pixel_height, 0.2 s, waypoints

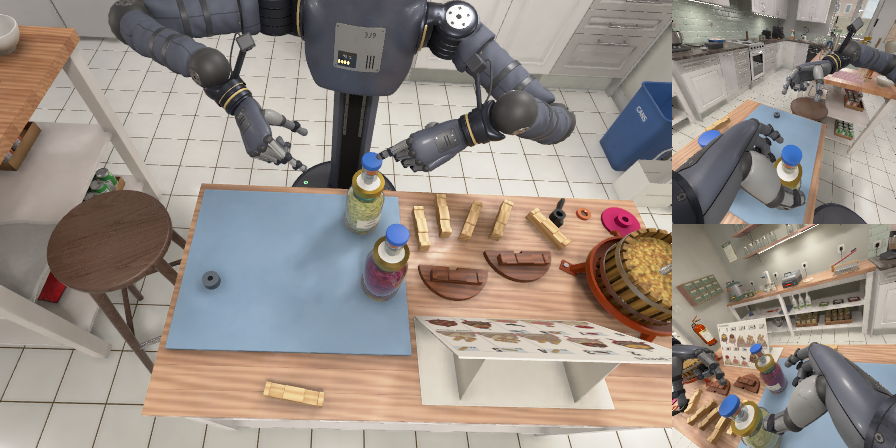R -44 549 512, 82 57 3, 3 0 -100, 54, tips 15 -1 124, 15 94 126, 6 43 74, -10 41 66, -21 39 59. L 154 565 542, -42 75 51, 78 2 62, 53, tips 15 0 124, 15 -93 125, 6 -43 74, -10 -40 66, -22 -39 60. Base. Camera 874, 4 85 53, 100 -4 0

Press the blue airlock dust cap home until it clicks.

R301148325t500500500i500500500m500500499r500500500l500500500 L408149314504477506501t500501500i500499500m500500500r500499499l500500500 B500500500
